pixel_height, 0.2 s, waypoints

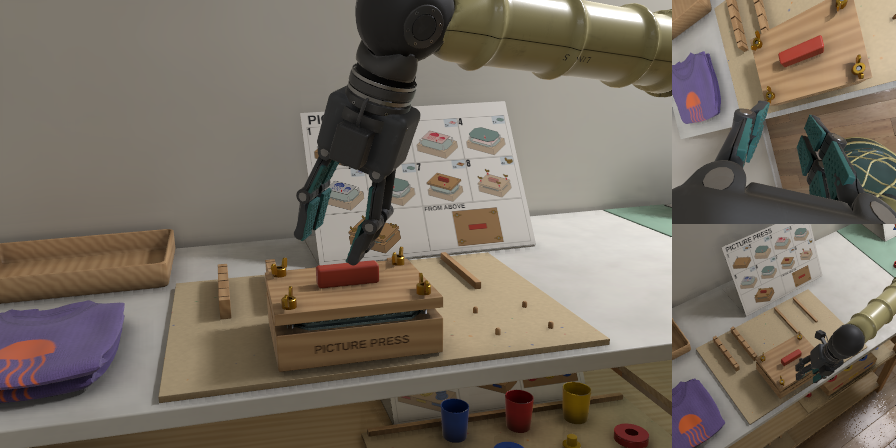R -6 182 655, -29 92 25, 86 37 -34, 49. Base. Camera 376, -1 26 97, 100 4 0

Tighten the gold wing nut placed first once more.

R365213214513500516500 B500500500
